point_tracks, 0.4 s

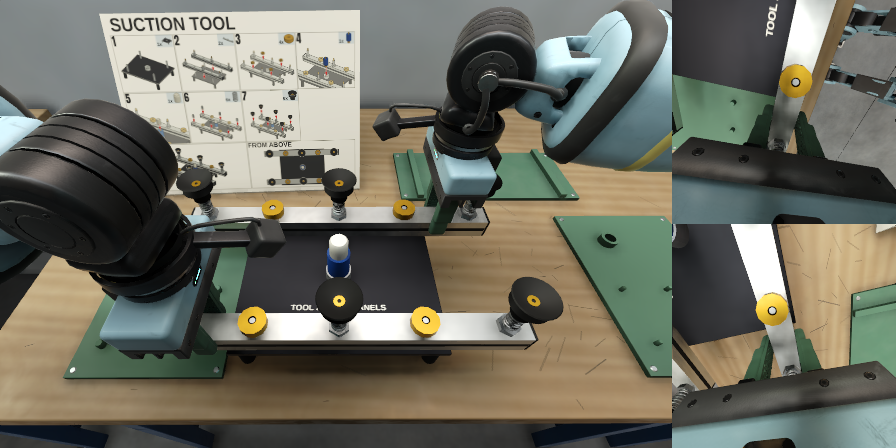R 139 -12 440, 0 65 76, 0 -76 65, 30. L -137 111 337, 1 64 76, 0 76 -64, 30. Base. Head 0 50. Camera 1282, 0 -64 -76
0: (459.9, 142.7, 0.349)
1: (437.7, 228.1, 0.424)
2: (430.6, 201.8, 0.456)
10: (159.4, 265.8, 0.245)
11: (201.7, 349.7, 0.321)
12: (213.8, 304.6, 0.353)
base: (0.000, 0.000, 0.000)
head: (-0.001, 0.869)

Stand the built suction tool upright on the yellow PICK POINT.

0: (457.4, 139.1, 0.345)
1: (433.2, 217.6, 0.430)
2: (430.3, 207.0, 0.443)
10: (151.4, 264.6, 0.241)
11: (200.3, 335.4, 0.326)
12: (205.4, 316.6, 0.339)
